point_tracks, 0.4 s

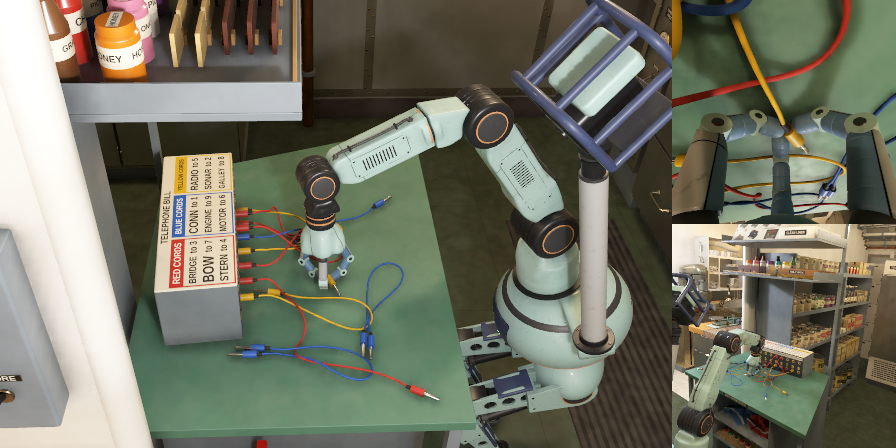R -21 122 1565, 6 83 55, 86 24 -45, 7, tips 0 -8 130, 14 10 132, -9 1 129. Base. Camera 1112, 2 -76 -65
0: (321.2, 234.2, 1.498)
1: (319.7, 279.2, 1.571)
2: (330.5, 282.7, 1.559)
3: (0.000, -0.008, 0.130)
4: (0.014, 0.010, 0.132)
5: (-0.009, 0.001, 0.129)
base: (0.000, 0.000, 0.000)

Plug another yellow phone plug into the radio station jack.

0: (320.8, 231.7, 1.494)
1: (320.6, 277.4, 1.565)
2: (328.7, 280.0, 1.556)
3: (0.000, -0.003, 0.127)
4: (0.000, 0.001, 0.123)
5: (-0.001, 0.000, 0.124)
